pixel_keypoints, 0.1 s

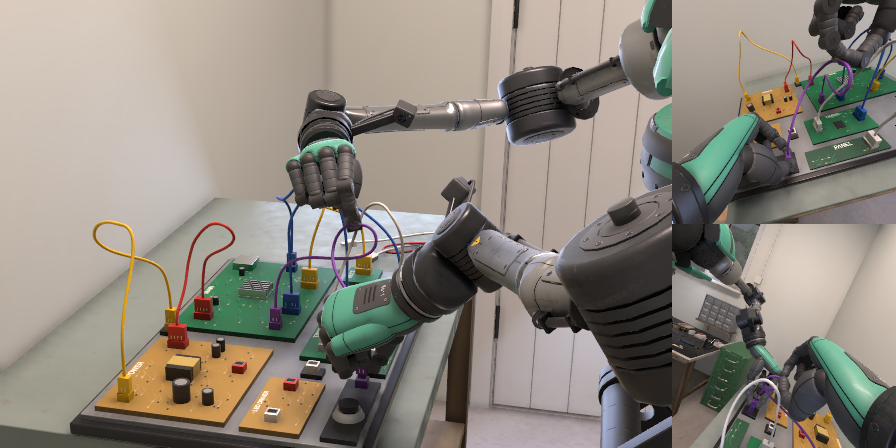R 18 5 1050, 18 90 -40, -15 -37 -92, 0, tips 18 38 106, 19 51 108, 6 44 66, -10 42 59, -21 41 54. L 24 142 1010, 2 72 69, 99 8 -11, 1, tips 16 -34 124, 17 -55 126, 6 -45 63, -10 -43 56, -22 -42 51. Base. Camera 514, 0 -95 -32

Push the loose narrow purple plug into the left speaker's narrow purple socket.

R496362500517512502514500498t500503498i501497498m500500500r500500500l500500499 L523600501531718501515716501t503472487i505528485m500500499r500501501l501501501 B500500500
